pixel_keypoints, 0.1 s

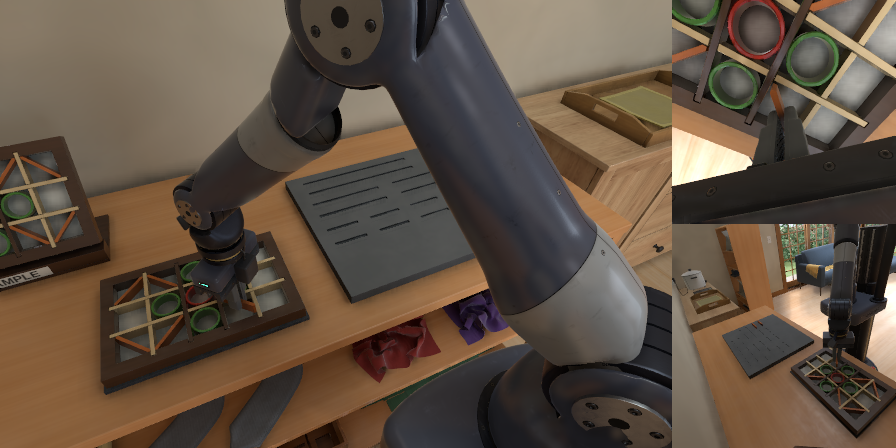R -168 128 668, 0 73 68, 36 -63 68, 5. Base. Camera 605, 0 -73 -68

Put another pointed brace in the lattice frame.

R389542506398620508405607503 B500500500
